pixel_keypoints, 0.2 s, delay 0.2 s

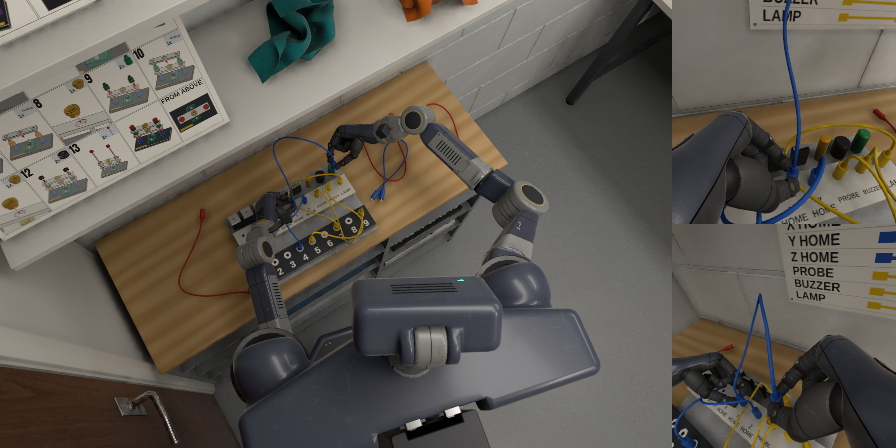R -2 -156 1367, -49 73 48, -74 -63 21, 1, tips 16 35 124, 16 58 125, 7 45 63, -10 43 56, -22 42 51. L -120 -52 1453, 55 -10 83, 52 82 -25, 0, tips 15 -37 125, 16 -60 126, 7 -45 63, -10 -43 56, -22 -42 51. Base. Camera 1444, 1 -32 -95

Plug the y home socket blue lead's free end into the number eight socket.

R522347501500409501496403500t502516494i503485495m500499500r500499500l500500500 L424474500455472500452467499t500491498i501508498m500500500r500500500l500500501
